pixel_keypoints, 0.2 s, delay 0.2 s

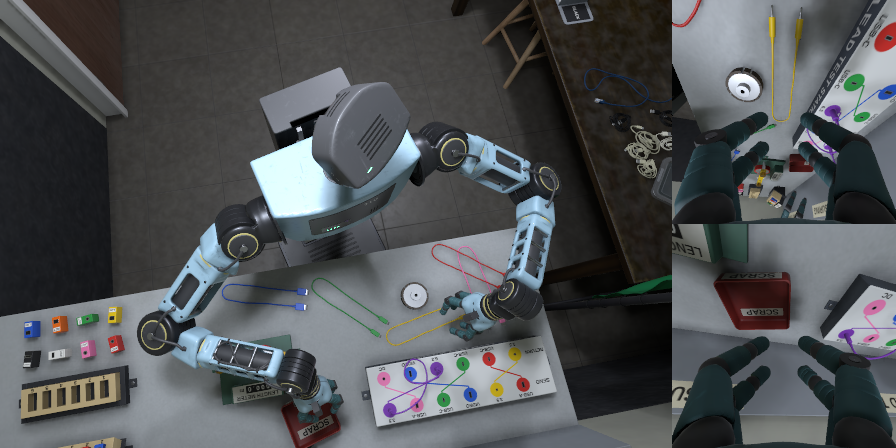R -34 438 966, 20 65 73, 91 -40 11, 29, tips 19 -23 131, 19 23 131, -19 23 131, -19 -23 131. L 299 238 1016, -35 38 86, 41 88 -22, 33, tips 19 25 131, 19 -24 131, -19 -25 131, -19 24 131. Base. Camera 1209, 0 -25 -97

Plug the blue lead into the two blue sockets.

R471745500473779500495763501i500500500m500500500r500500500 L647626500621654500612625500i500500500m500500500r500500500 B477525453
